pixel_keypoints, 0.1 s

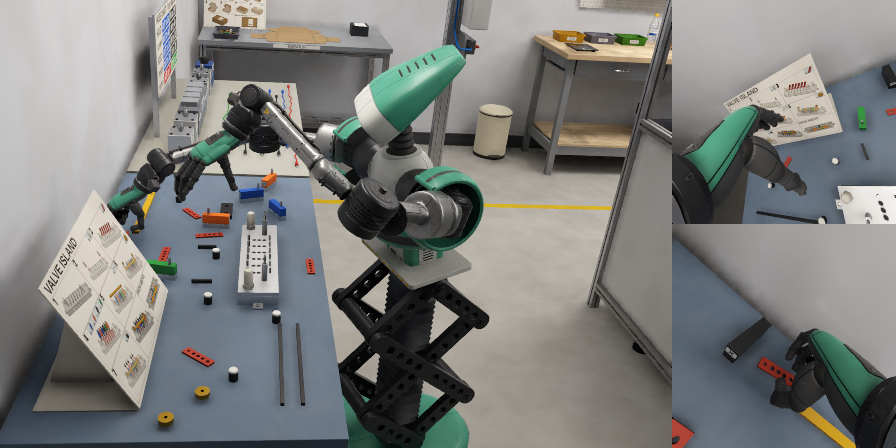R -577 23 1871, -6 91 42, -97 4 -23, 18, tips 17 24 107, 17 70 108, 6 43 74, -10 40 66, -22 39 59. L -278 -76 1476, -7 90 44, 91 -13 40, 96, tips 15 12 123, 21 -106 124, 4 -106 125, -13 -107 122, -28 -104 102. Base. Camera 897, 7 -90 -44

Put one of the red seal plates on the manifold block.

R286450500297511501280511500t500499500i500500500m500500500r500500500l501500500 L370367500397442500345451500
